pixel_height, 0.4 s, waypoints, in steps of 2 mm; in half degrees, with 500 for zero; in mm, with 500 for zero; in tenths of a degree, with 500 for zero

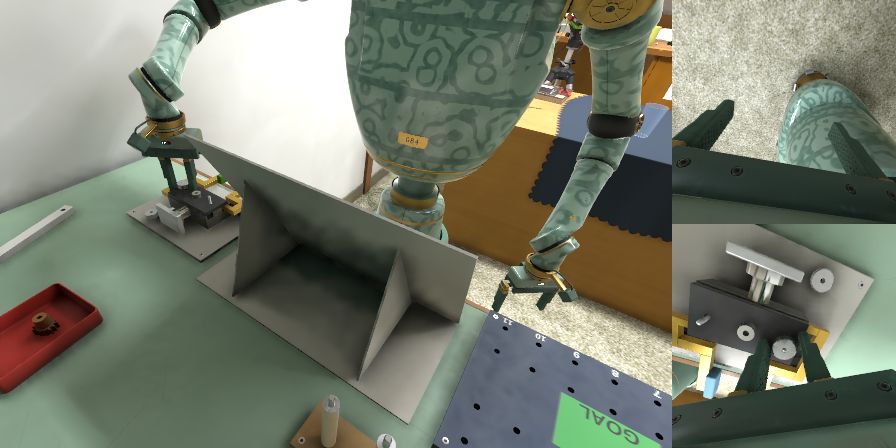R -315 412 655, 0 100 0, -100 0 2, 33. L 498 690 579, 0 100 0, -100 0 -8, 110. Base. Camera 1277, 3 61 79, 100 -4 0

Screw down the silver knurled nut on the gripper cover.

R182183432500601500467 B500500500
